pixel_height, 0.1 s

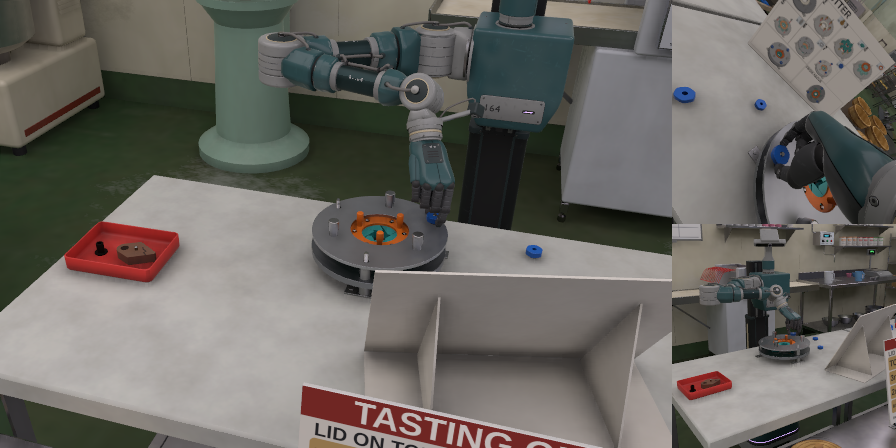R 199 631 1065, 1 100 1, 15 1 -99, 14, tips 9 27 124, 16 67 125, 6 44 64, -10 41 57, -22 41 51. Base. Camera 718, 1 52 85, 100 -2 0

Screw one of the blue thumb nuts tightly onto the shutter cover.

R434213088500501500502t500498500i501500500m500500501r500499501l500499501 B500500500
